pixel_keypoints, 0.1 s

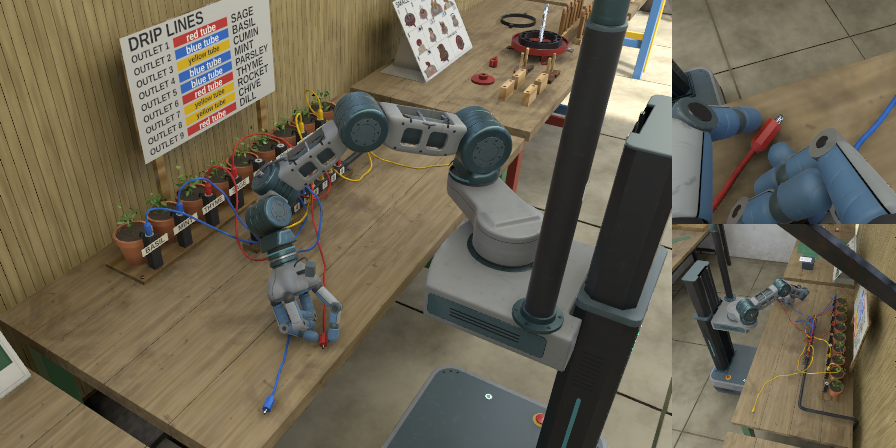R -46 229 1254, 34 94 -4, -91 34 25, 17, tips 0 -41 157, -17 0 122, 0 -5 144, 23 0 94. Base. Camera 916, -1 -82 -58

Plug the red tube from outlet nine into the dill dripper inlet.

R455586500483669501468676500t500500500i494500490m500498498r501500505 B500500500
